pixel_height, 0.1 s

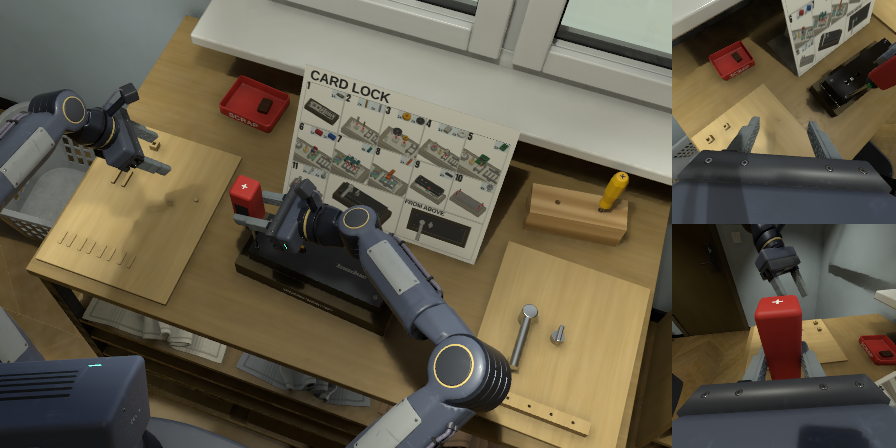R -144 1182 699, -87 30 38, 40 -1 92, 42. L -318 1184 816, 52 82 23, 40 0 -91, 68. Base. Camera 1413, 1 87 49, 100 -1 0

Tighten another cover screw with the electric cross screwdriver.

R248209223500502500490 L155152229 B500500500
